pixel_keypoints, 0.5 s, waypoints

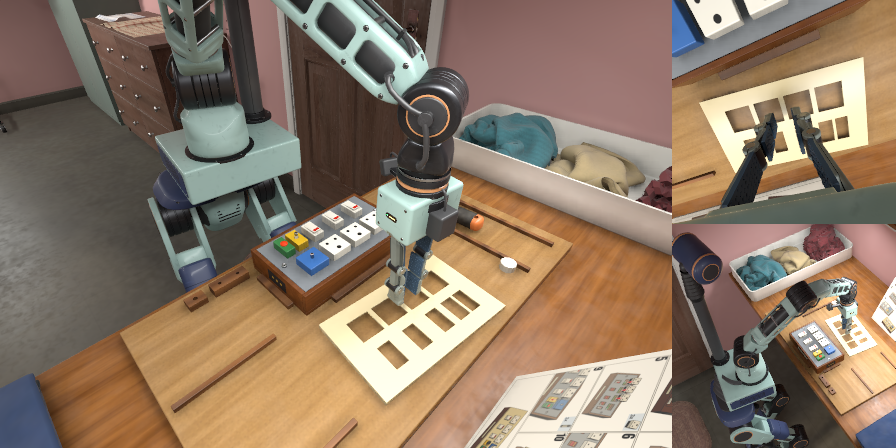R 107 94 571, 1 79 61, 80 -37 47, 25. Base. Camera 1278, -1 -79 -61

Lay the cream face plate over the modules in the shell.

R576523537556619533576600531 B500500500
